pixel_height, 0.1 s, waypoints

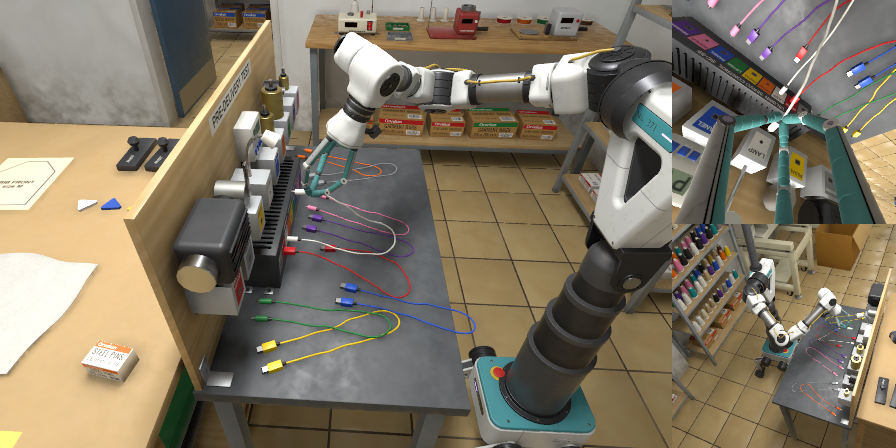R -47 536 753, -43 90 -2, 6 1 -100, 1, tips 0 -10 199, 2 3 199, -7 4 199. Base. Camera 740, 0 64 77, 100 -1 0

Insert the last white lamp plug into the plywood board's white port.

R308191207500500500499t500507498i492494496m508496497 B500500500
